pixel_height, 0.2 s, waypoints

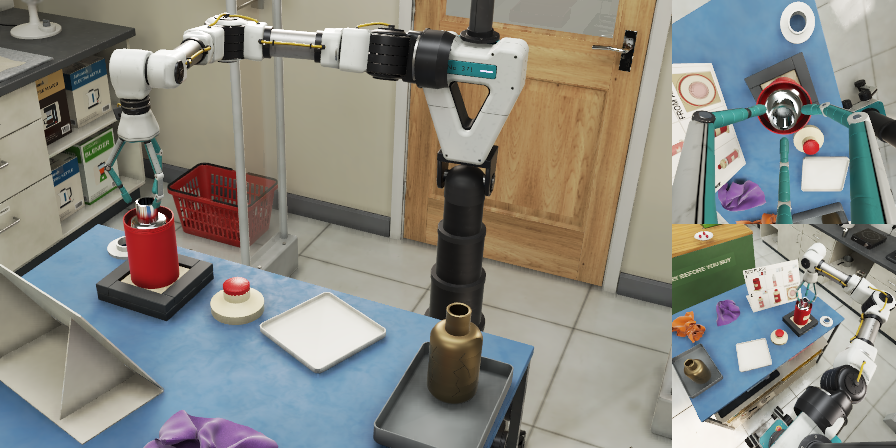R -409 897 1660, 0 100 0, 98 0 19, 61, tips 0 -37 199, 31 19 199, -32 19 200. Base. Camera 1140, 0 50 87, 100 0 0

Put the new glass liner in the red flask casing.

R144187266500500500509t500496501i503502500m497502499 B500500500
